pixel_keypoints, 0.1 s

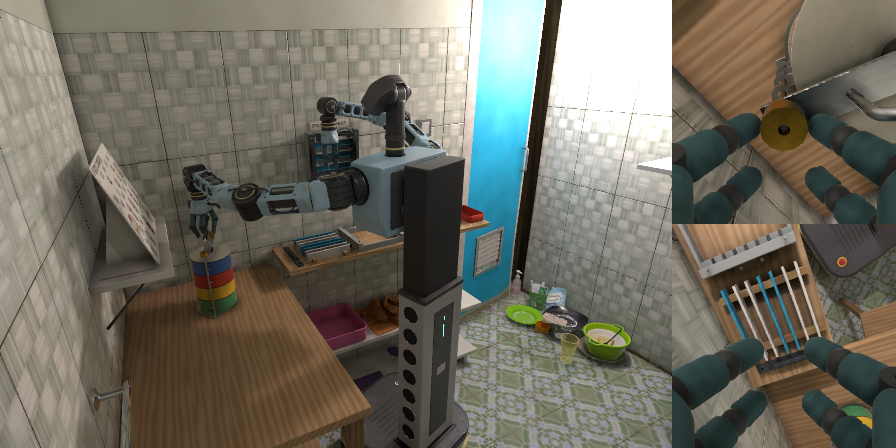R -20 -235 1599, 5 93 36, 8 36 -93, 22, tips 19 -19 131, 19 19 131, -19 19 131, -19 -19 131. L -483 31 1510, 5 93 36, -25 36 -90, 26, tips 19 21 131, 19 -21 131, -19 -21 131, -19 21 131. Base. Camera 817, -5 -93 -37

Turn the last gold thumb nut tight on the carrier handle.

R492364500494408503494411496t500499500i500500500m500499500r500500500 L364465501367514504373508497t500498500i500502500m500504500r500496500 B500500500
